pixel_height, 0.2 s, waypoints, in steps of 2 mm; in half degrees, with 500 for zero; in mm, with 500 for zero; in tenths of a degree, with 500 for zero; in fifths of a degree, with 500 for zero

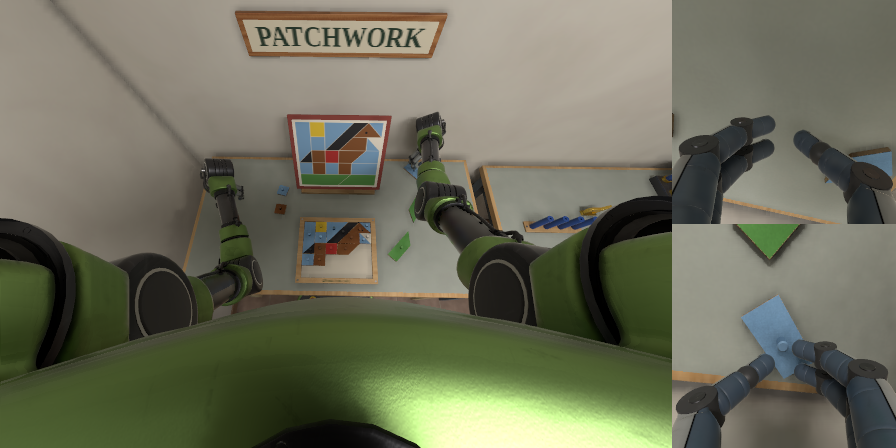R 357 821 598, -12 99 -3, -95 -12 -29, 15, tips 0 -17 146, 12 16 147, -12 16 146. L -413 816 440, 9 98 17, -99 10 -5, 16, tips 0 17 145, 12 -16 147, -12 -15 146. Base. Head -2 69. Camera 1674, 0 93 36, 100 0 0

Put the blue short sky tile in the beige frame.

R417163426t500500500i500500500m500499500 L220186431491545506501t500501500i500500500m500500500 B500500500
